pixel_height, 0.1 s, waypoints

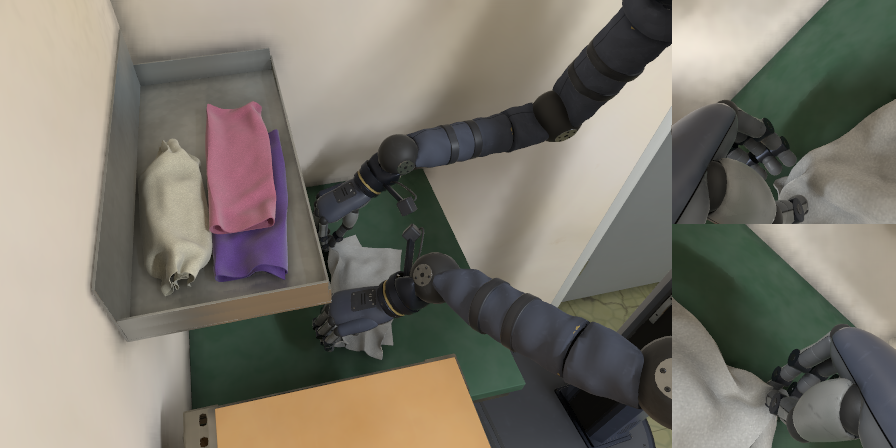R -13 789 622, -13 99 -4, -94 -14 -30, 0, tips 21 49 121, 25 60 127, 5 48 123, -12 48 122, -28 50 109. L 8 781 423, -14 99 0, 99 14 -1, 26, tips 15 -26 124, 21 -67 125, 4 -68 125, -12 -68 122, -28 -70 109. Camera 818, 0 76 64, 100 1 0

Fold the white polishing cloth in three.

R331240029500500499500t498524487i495475490m500497498r500500500l500500500 L344327043499501499505t500502500i500498500m500499500r500498500l500498500
